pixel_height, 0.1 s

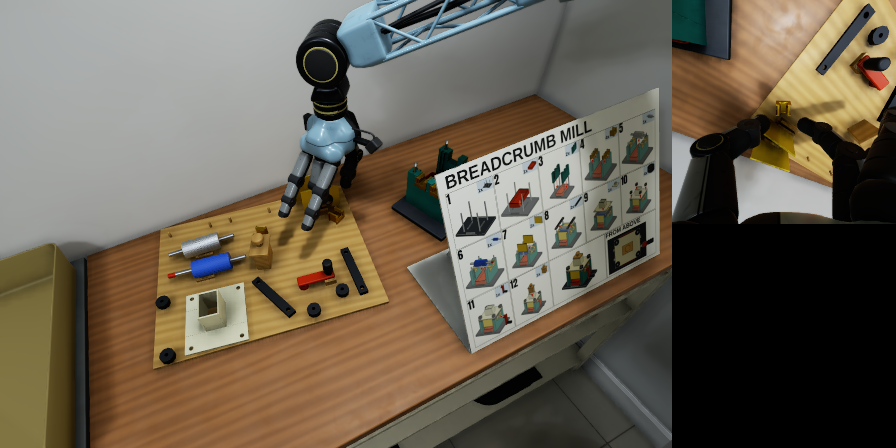R -42 547 595, -2 100 -4, -62 -4 -78, 37, tips 0 -31 175, 30 125 157, 0 29 178, -30 124 157. Base. Camera 653, -6 74 67, 100 8 0

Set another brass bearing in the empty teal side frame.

R333190096501500501499t500500500i500500500m500500500r500500501 B500500500
